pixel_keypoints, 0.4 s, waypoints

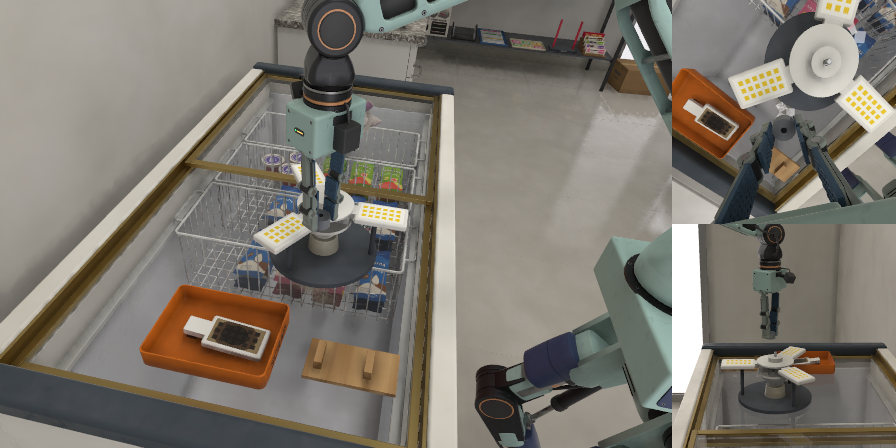R -23 -20 716, -7 78 62, 70 -41 58, 31. Base. Camera 605, 6 -78 -62

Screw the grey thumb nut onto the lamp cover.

R494331606486436597494419595 B500500500
